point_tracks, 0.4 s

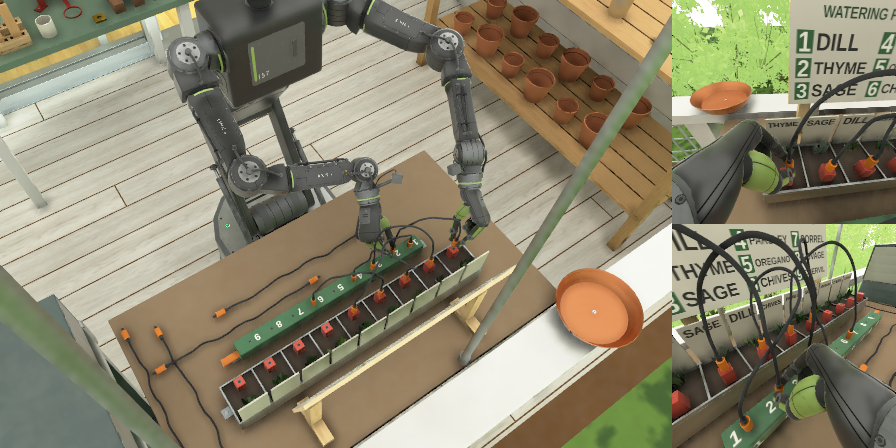R 144 65 1529, 54 63 55, -39 77 -50, 2, tips 15 35 124, 16 58 126, 6 45 62, -10 43 56, -22 42 51. L 313 41 1496, -45 78 44, -71 -61 36, 1, tips 15 -35 125, 16 -58 126, 7 -45 63, -10 -43 56, -22 -42 51. Base. Camera 2206, 3 -53 -85
0: (366.4, 218.7, 1.463)
1: (391.2, 244.6, 1.534)
2: (388.3, 251.1, 1.523)
3: (0.015, 0.035, 0.124)
4: (0.016, 0.058, 0.126)
5: (0.006, 0.045, 0.062)
6: (-0.010, 0.043, 0.056)
7: (-0.022, 0.042, 0.051)
10: (482.3, 201.9, 1.444)
11: (452.9, 236.3, 1.500)
12: (459.4, 241.4, 1.493)
13: (0.015, -0.035, 0.125)
14: (0.016, -0.058, 0.126)
15: (0.007, -0.045, 0.063)
16: (-0.010, -0.043, 0.056)
17: (-0.022, -0.042, 0.051)
base: (0.000, 0.000, 0.000)

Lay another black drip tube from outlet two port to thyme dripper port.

0: (366.9, 219.7, 1.470)
1: (390.6, 246.6, 1.540)
2: (388.0, 252.4, 1.530)
3: (0.017, 0.048, 0.119)
4: (0.018, 0.045, 0.121)
6: (-0.010, 0.042, 0.056)
7: (-0.021, 0.042, 0.051)
10: (480.7, 202.8, 1.449)
11: (453.1, 237.7, 1.507)
12: (459.2, 242.4, 1.499)
13: (0.017, -0.051, 0.119)
14: (0.018, -0.041, 0.120)
16: (-0.010, -0.043, 0.055)
17: (-0.021, -0.041, 0.051)
